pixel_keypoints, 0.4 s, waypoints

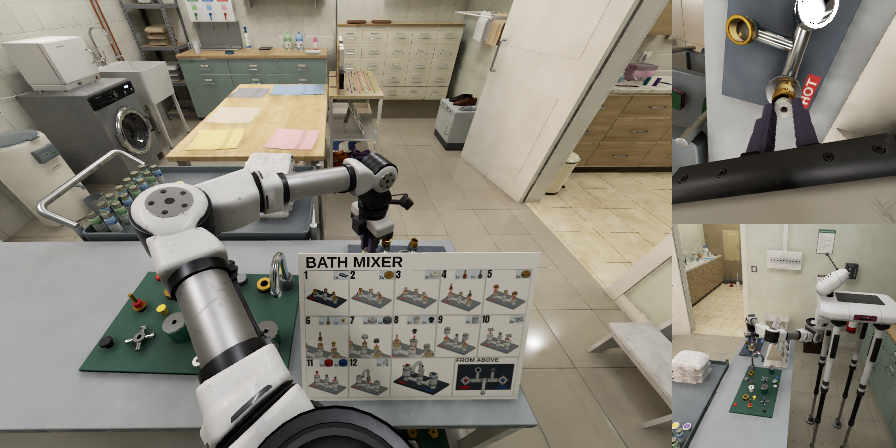R 84 63 679, 0 75 67, 48 58 -65, 20. Base. Camera 1461, 0 -75 -66

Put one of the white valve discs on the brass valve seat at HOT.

R534486511527532506533545514 B500500500
